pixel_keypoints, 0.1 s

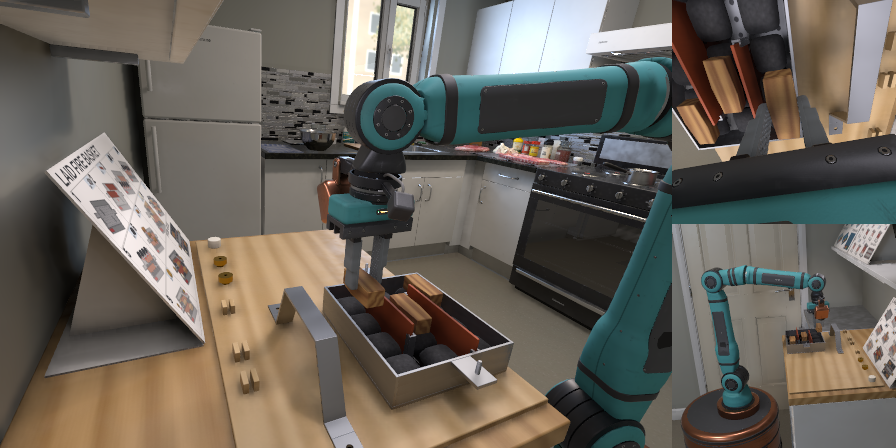R 40 77 509, -8 94 33, -88 9 -47, 30. Camera 355, 7 -94 -32

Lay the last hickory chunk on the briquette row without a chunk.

R574483387574609394547620394
